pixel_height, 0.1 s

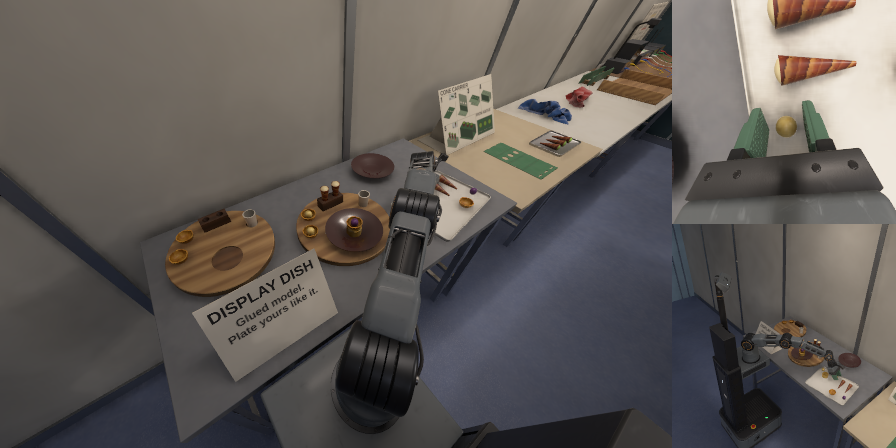R 351 627 783, 35 86 38, 73 0 -68, 44. Base. Head -35 47. Camera 657, 0 73 68, 100 0 0

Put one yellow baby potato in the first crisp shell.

R424187030500500500480 B500500500
